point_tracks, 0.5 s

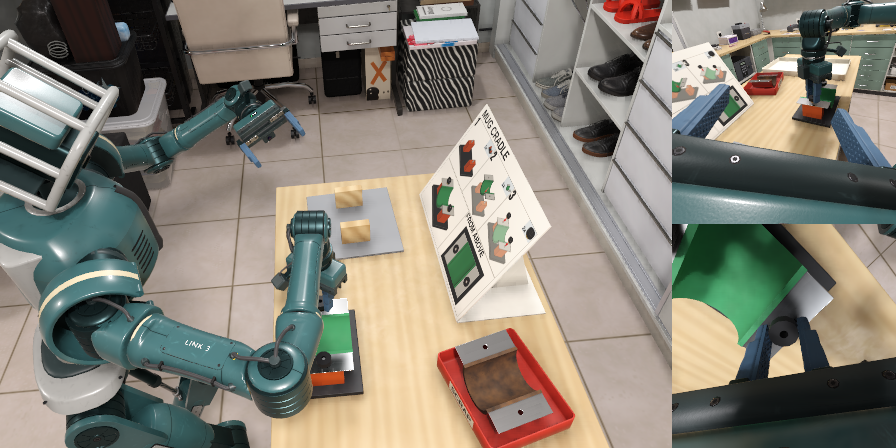R -32 157 1153, 6 72 69, -84 -34 43, 29. L -129 -174 1262, 51 62 -60, -80 59 -7, 110. Base. Camera 997, -6 -72 -69
0: (314.3, 260.1, 1.070)
1: (329.4, 304.6, 1.142)
2: (309.7, 295.2, 1.163)
10: (254.5, 117.6, 1.333)
11: (253.6, 161.9, 1.257)
12: (300.8, 128.0, 1.266)
base: (0.000, 0.000, 0.000)

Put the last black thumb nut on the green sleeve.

0: (314.7, 261.7, 1.073)
1: (321.2, 305.0, 1.149)
2: (319.0, 297.5, 1.164)
10: (254.7, 117.7, 1.334)
11: (253.9, 162.0, 1.257)
12: (301.1, 128.1, 1.266)
